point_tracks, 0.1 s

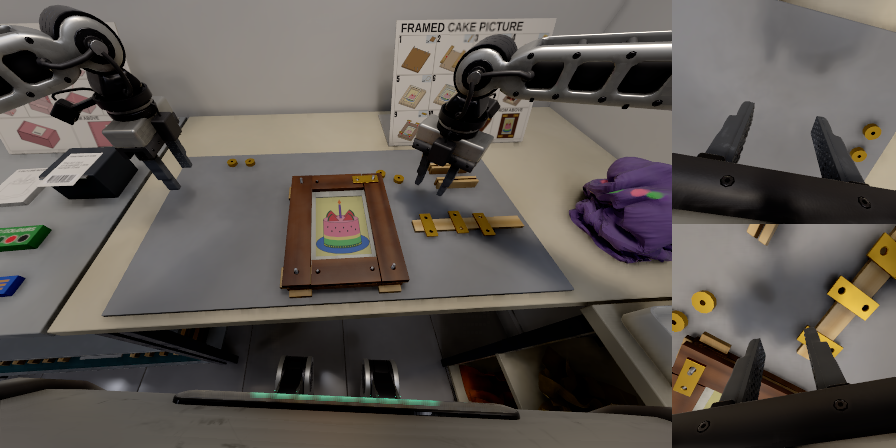R 198 -84 466, 0 60 80, 76 53 -39, 39. L -314 -103 446, 0 60 80, -5 -80 60, 56. Base. Head 2 53. Camera 408, 0 -60 -80
0: (455.0, 128.7, 0.370)
1: (417.3, 176.2, 0.478)
2: (443.5, 189.2, 0.455)
10: (134.5, 111.2, 0.351)
11: (184.2, 159.4, 0.469)
12: (169.9, 184.6, 0.424)
base: (0.000, 0.000, 0.000)
head: (0.036, 0.925)

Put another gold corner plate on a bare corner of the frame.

0: (472.6, 132.4, 0.363)
1: (430.0, 181.4, 0.468)
2: (459.1, 191.8, 0.450)
10: (134.5, 111.1, 0.351)
11: (184.2, 159.4, 0.469)
12: (169.9, 184.6, 0.424)
head: (0.035, 0.923)
